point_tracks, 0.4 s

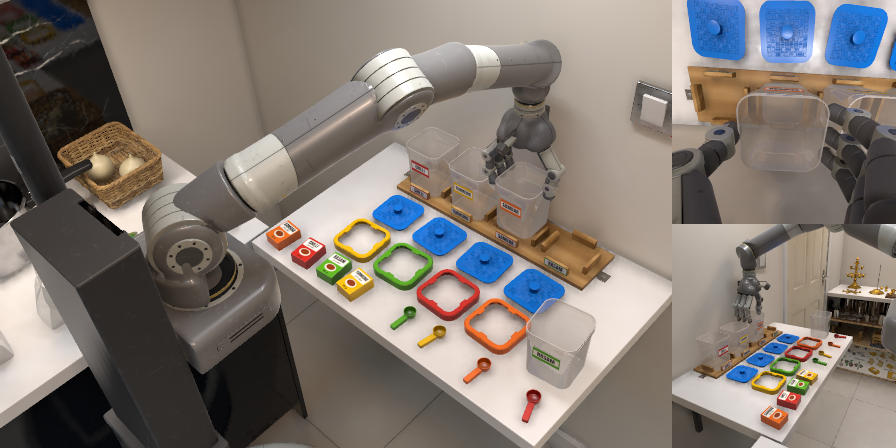R 399 -96 1574, 11 73 67, -69 -43 58, 95, tips 0 -63 176, 30 56 178, 0 56 178, -30 56 178. Camera 1193, -11 -73 -67
0: (526.4, 131.9, 1.493)
1: (546.2, 188.8, 1.541)
2: (500.7, 167.4, 1.608)
3: (0.000, -0.063, 0.176)
4: (0.030, 0.056, 0.178)
5: (0.000, 0.056, 0.178)
6: (-0.030, 0.056, 0.178)

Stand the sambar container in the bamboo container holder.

0: (525.8, 139.4, 1.506)
1: (542.5, 194.2, 1.558)
2: (503.0, 175.3, 1.616)
3: (0.000, -0.052, 0.177)
4: (0.030, 0.051, 0.178)
5: (0.000, 0.050, 0.178)
6: (-0.030, 0.051, 0.178)
